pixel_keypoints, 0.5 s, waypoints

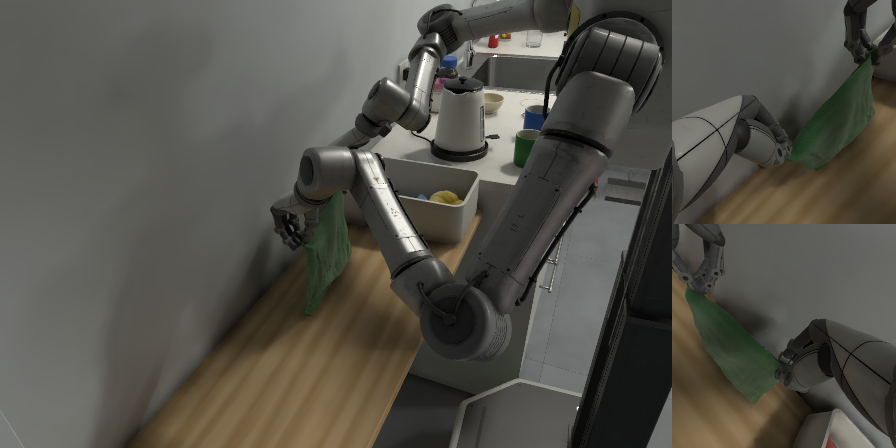R 16 -85 1232, 6 89 46, -99 1 10, 0, tips 18 48 132, 24 61 136, 5 57 134, -11 54 132. L -66 31 1067, 12 80 59, 77 30 -56, 0, tips 19 -50 131, 20 -59 135, 5 -59 135, -11 -55 131. Camera 818, -6 -84 -54

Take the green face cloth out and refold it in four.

R521396503t503525487i498480491m500494497r500501500 L478475502491548502483544502t502477488i501518492m501508496r500501500
